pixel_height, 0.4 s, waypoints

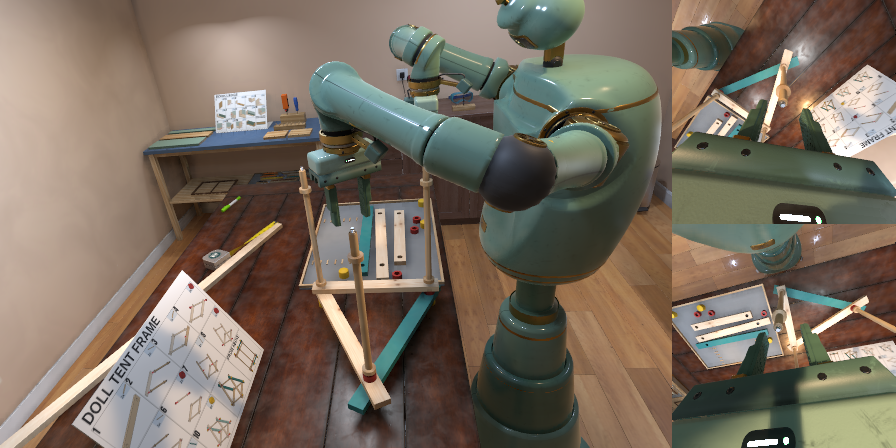R 165 357 979, 0 100 0, -11 0 -99, 46. L -18 357 688, 0 100 0, -91 0 -40, 46. Base. Camera 825, -6 48 88, 99 12 0

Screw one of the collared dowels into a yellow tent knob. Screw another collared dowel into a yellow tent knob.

R426181377500500501500 L355256377
